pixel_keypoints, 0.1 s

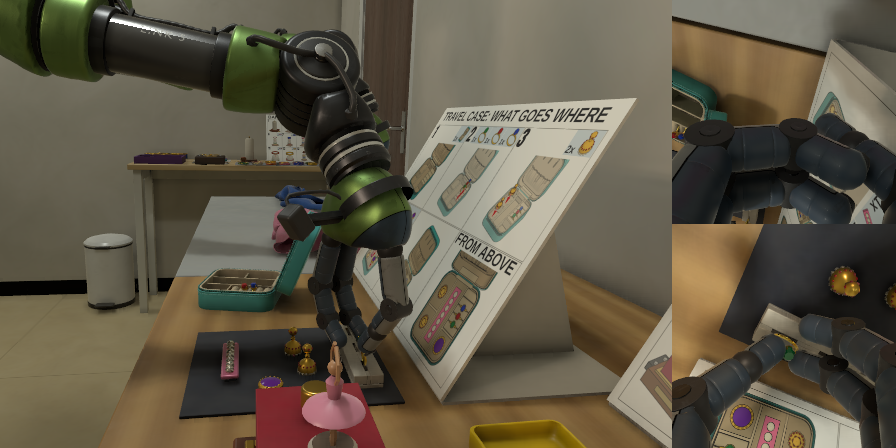R 23 102 474, -2 98 20, -68 -16 72, 4, tips 0 -8 145, 12 17 147, -12 9 145. L 17 -25 807, -21 98 -4, 94 21 26, 0, tips 0 28 145, 12 22 98, -12 22 97. Base. Camera 1040, 3 -98 -20

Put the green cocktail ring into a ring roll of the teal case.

R516422517520616520505608513t500505498i500500500m500493497 L526364500517477501503471499t500499500i500500500m500500501 B500500500
